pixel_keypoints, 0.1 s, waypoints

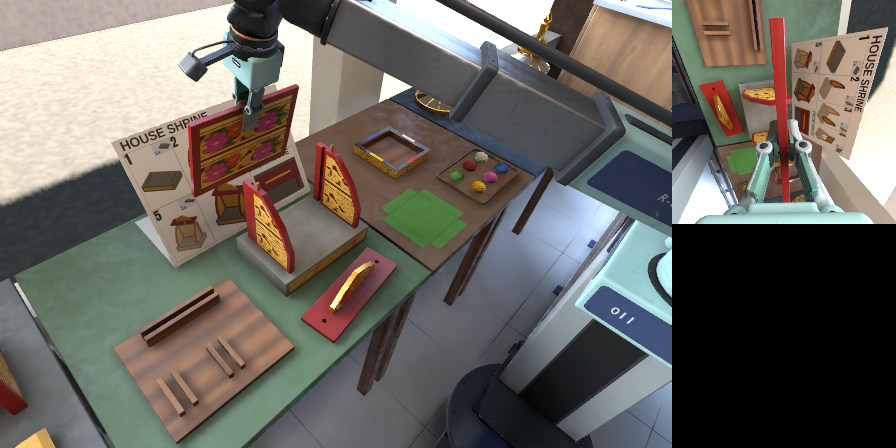R -146 -174 668, -24 56 79, -67 -69 28, 8. Base. Camera 772, 9 -70 -71

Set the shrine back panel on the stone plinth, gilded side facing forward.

R454239570446336564439325560 B500500500
